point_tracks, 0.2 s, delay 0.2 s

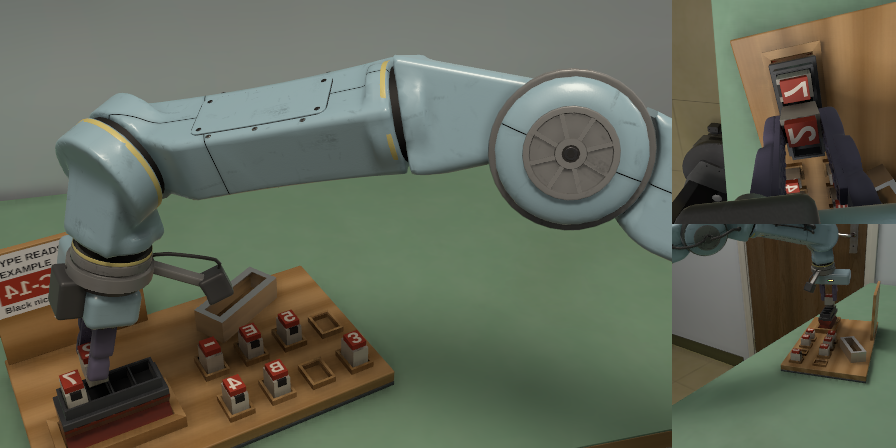R -207 120 693, -24 87 42, -50 -48 72, 24. Base. Camera 1397, 0 -84 -55
0: (112.3, 241.5, 0.642)
1: (103.0, 376.9, 0.677)
2: (88.8, 346.0, 0.709)
base: (0.000, 0.000, 0.000)

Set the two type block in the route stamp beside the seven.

0: (116.0, 260.4, 0.652)
1: (105.5, 390.5, 0.689)
2: (93.4, 363.8, 0.717)
